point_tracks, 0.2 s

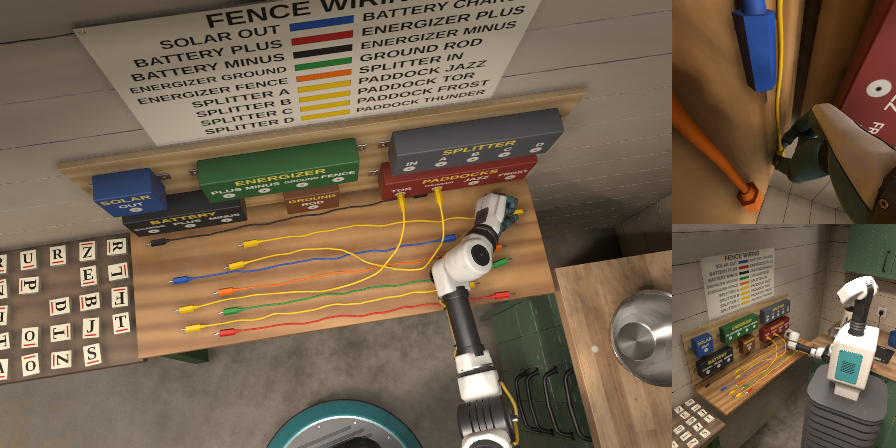R 389 -24 1338, 81 -2 59, -20 -95 25, 1, tips 15 36 124, 16 59 126, 6 45 67, -10 40 59, -21 39 53. Base. Camera 1293, 0 -27 -96
0: (474.0, 212.3, 1.268)
1: (511.9, 216.4, 1.335)
2: (509.3, 207.6, 1.341)
3: (0.015, 0.036, 0.124)
4: (0.016, 0.059, 0.126)
5: (0.006, 0.045, 0.067)
6: (-0.010, 0.040, 0.059)
7: (-0.021, 0.039, 0.053)
base: (0.000, 0.000, 0.000)

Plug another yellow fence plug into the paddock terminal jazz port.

0: (474.8, 212.0, 1.265)
1: (512.6, 216.3, 1.332)
2: (510.1, 207.8, 1.338)
3: (0.016, 0.055, 0.117)
4: (0.019, 0.038, 0.117)
5: (0.006, 0.045, 0.065)
6: (-0.010, 0.041, 0.057)
7: (-0.021, 0.040, 0.052)
